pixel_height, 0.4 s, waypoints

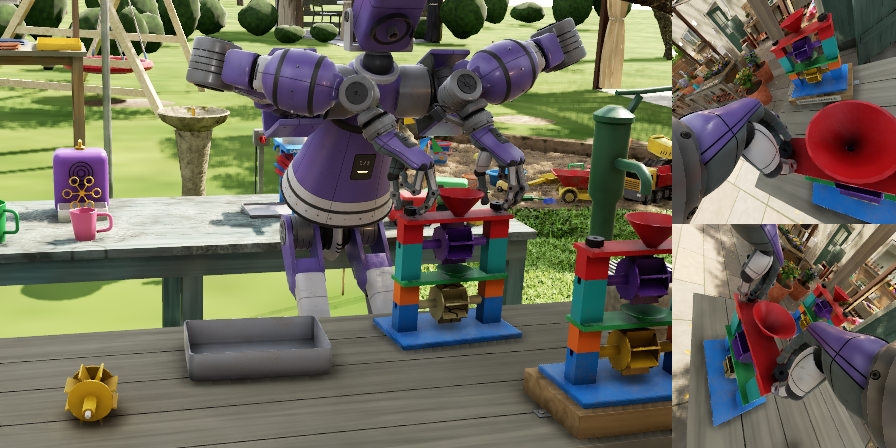R 152 410 1717, 0 100 0, 91 0 -42, 31, tips 15 24 125, 24 70 126, 6 69 126, -10 40 59. L 320 410 1779, 0 100 0, -81 0 58, 31, tips 14 -22 124, 24 -68 126, 6 -69 125, -10 -41 59. Base. Camera 665, 1 25 97, 100 -4 0

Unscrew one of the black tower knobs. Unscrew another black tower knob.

R410204255500552500509t500495500i500505500m500506500r500500506 L496200254500553500509t501504500i500494500m500495500r500501507 B500500500
